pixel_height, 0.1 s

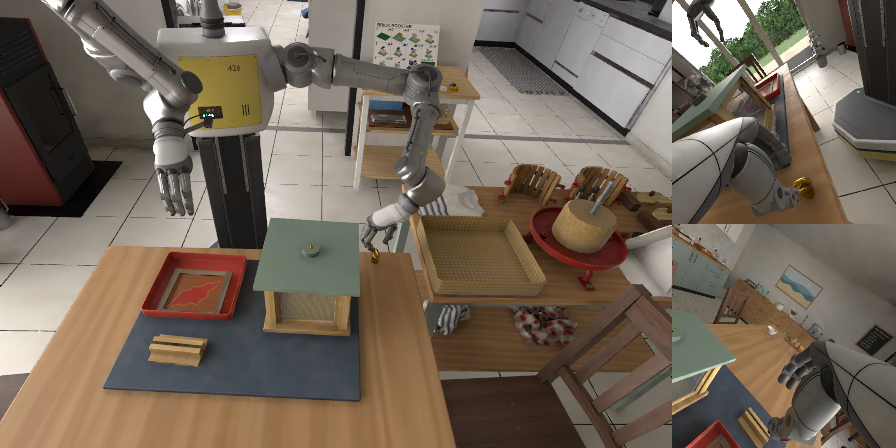R -303 533 651, 9 95 -31, 25 -32 -91, 49, tips 13 18 134, 25 83 136, 7 83 136, -12 84 132. L 169 772 806, 0 100 0, 96 0 27, 35, tips 14 -25 134, 25 -76 135, 6 -76 135, -11 -76 131. Base. Camera 859, 4 66 75, 100 -6 0

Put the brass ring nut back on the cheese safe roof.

R186203326500500500499t500500500i500500500m500499500r500500500 L376243076500500499501t500501500i500500500m500500500r500500500 B500500500
